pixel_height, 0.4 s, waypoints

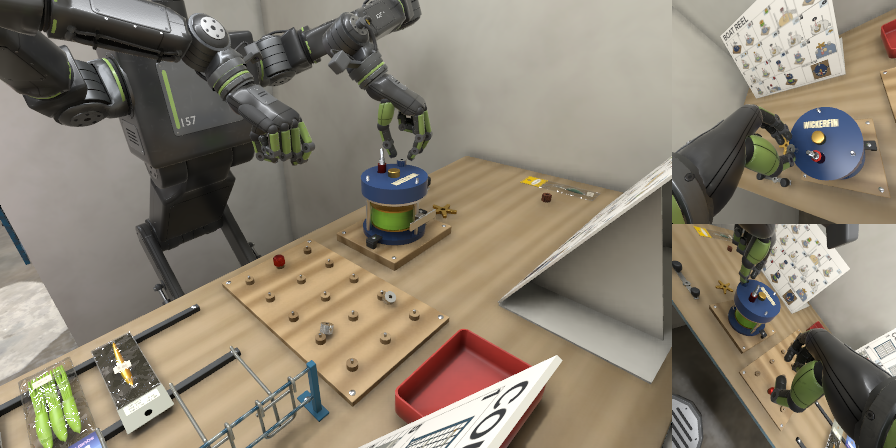R -104 234 624, 0 100 1, 92 0 -40, 13, tips 18 27 106, 18 67 108, 6 43 74, -10 40 66, -22 39 60. L 109 248 701, 0 100 -1, -95 1 32, 19, tips 15 -30 124, 24 -65 126, 6 -64 125, -10 -40 61, -22 -40 56. Base. Camera 408, -3 49 87, 100 7 0

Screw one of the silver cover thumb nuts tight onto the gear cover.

R283166173500499500501t500499500i500501500m500500500r500500500l500500499 L400153155501399500500t500500500i500500500m500501500r500500503l501501504 B500500500
